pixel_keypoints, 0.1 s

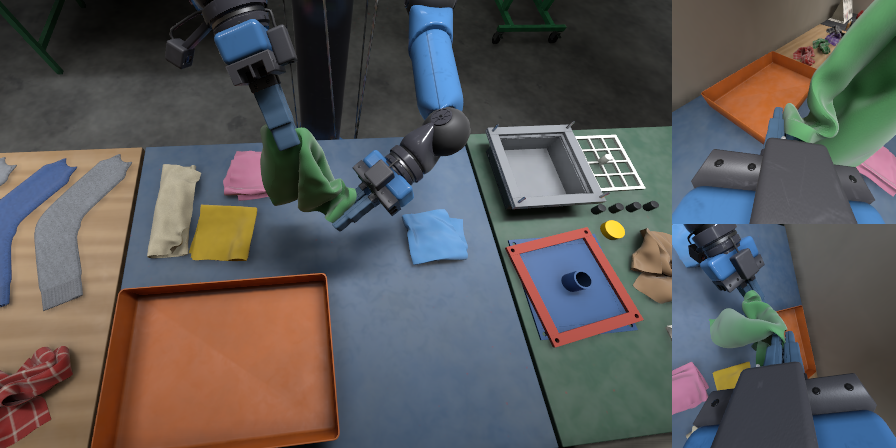R -63 -112 391, 33 85 42, 3 43 -90, 6. L 4 -7 508, -77 63 10, -56 -74 37, 6. Base. Camera 704, 6 -39 -92

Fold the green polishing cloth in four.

R405223514448370511444376512 L563406458504476477512489484 B500500500
